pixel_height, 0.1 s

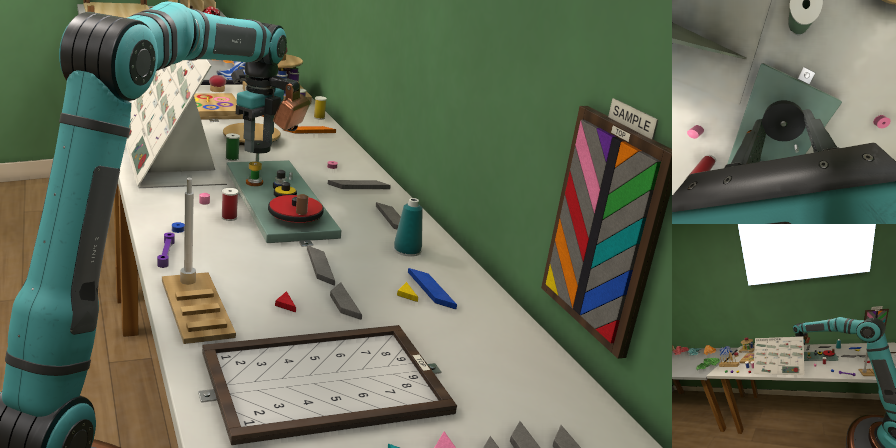R -121 609 1763, 0 100 0, 57 0 82, 52. Base. Camera 690, 3 41 91, 100 -8 0

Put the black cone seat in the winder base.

R257153056500500500490 B500500500
